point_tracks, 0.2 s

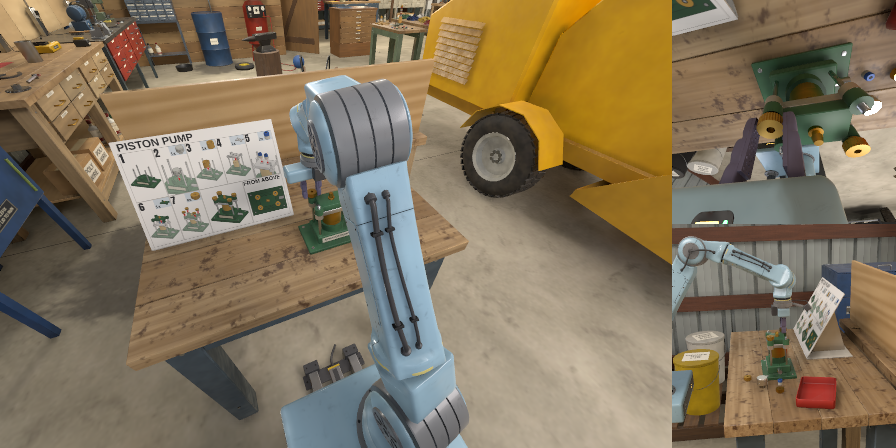R -54 -91 709, 0 72 69, 91 -28 30, 27. Base. Camera 573, 0 -73 -69
0: (312.8, 149.4, 0.627)
1: (307.2, 191.8, 0.703)
2: (323.2, 187.7, 0.716)
base: (0.000, 0.000, 0.000)

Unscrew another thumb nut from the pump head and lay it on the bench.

0: (311.3, 148.4, 0.631)
1: (309.1, 191.9, 0.702)
2: (318.5, 185.6, 0.724)
